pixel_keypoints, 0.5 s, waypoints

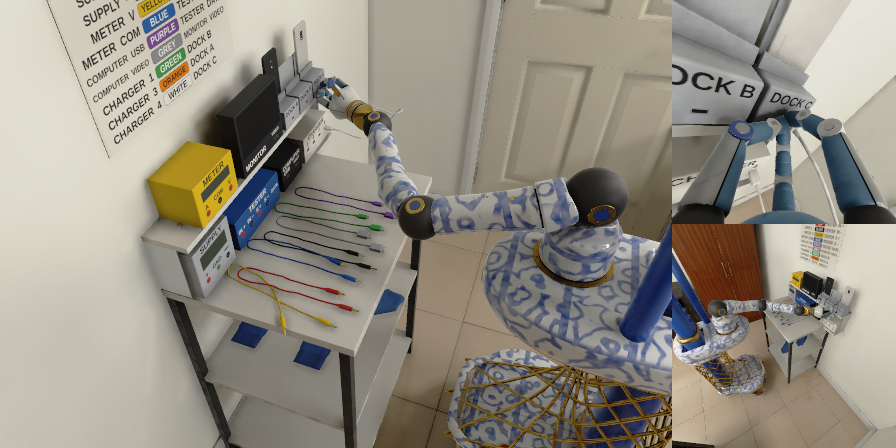R -36 -381 1533, -56 -53 63, 83 -41 38, 0, tips 0 -1 143, 9 4 146, -8 4 146. Base. Camera 1749, -4 -74 -67

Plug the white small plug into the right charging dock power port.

R511323501482299500488296500t500501500i499499500m501499500 B500500500
